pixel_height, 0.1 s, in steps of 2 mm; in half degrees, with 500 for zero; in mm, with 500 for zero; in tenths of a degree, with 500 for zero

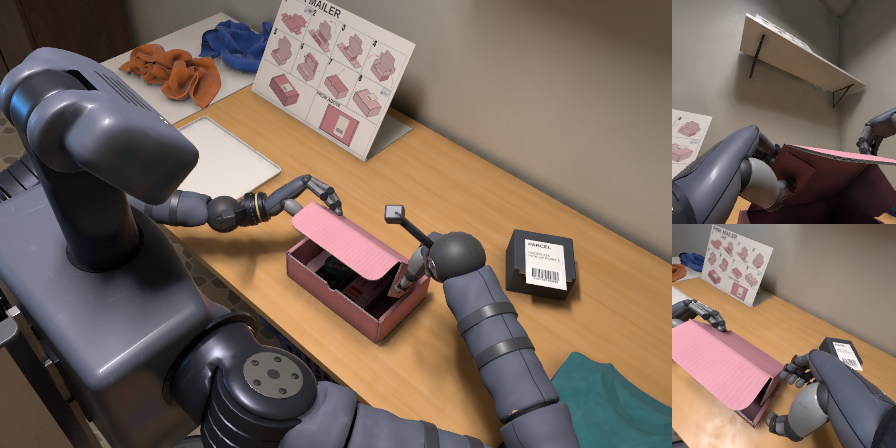R 153 783 623, -36 93 11, 50 9 86, 51, tips 15 15 124, 21 80 125, 4 81 125, -12 82 121, -27 84 109. L 32 822 803, 91 27 -32, -41 72 -56, 2, tips 15 -30 123, 21 -47 124, 3 -47 125, -11 -47 119, -27 -49 108. Base. Camera 1752, 3 73 68, 100 -4 0

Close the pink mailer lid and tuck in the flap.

R399252499486507490503t500497500i500501500m500500500r500500500l500500500 L335212462500499501498t496475491i498517491m503513492r500503498l500500500 B500500500
